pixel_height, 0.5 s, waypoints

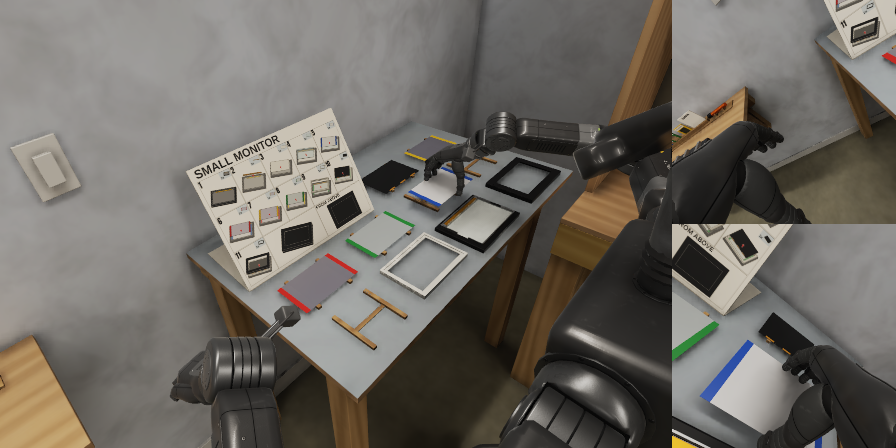R 253 644 973, -8 99 6, -72 -10 69, 87, tips 15 -4 125, 21 97 125, 4 100 125, -12 93 122, -28 95 107. L -213 603 341, 0 100 0, 82 0 -58, 96, tips 15 12 123, 21 -106 124, 4 -106 125, -13 -107 122, -28 -104 102. Base. Camera 706, -4 62 79, 100 7 0

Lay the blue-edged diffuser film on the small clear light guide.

R475199063495498492486t500504501i500499500m500497500r500500500l500500501 L224399103500500500500t500500500i500500500m500500500r500500500 B500500500
